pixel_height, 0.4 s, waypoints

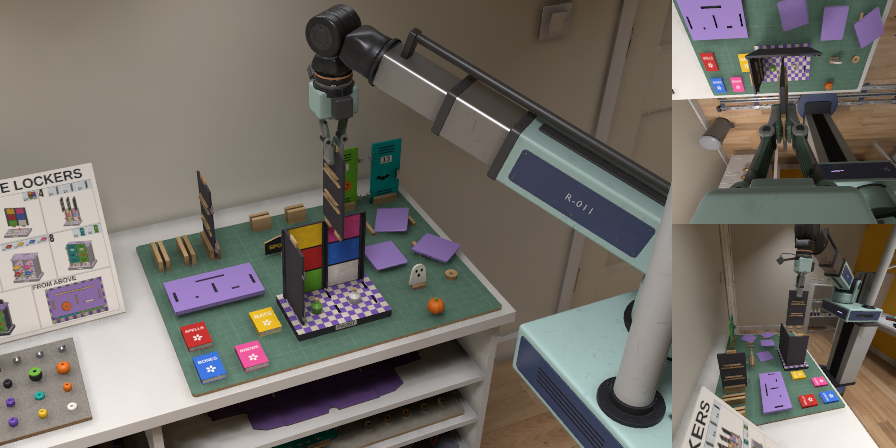R 6 735 1283, 1 100 0, 92 -1 39, 4. Base. Camera 1095, 1 57 82, 100 -1 0

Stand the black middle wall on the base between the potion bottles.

R334221217499500501496 B500500500
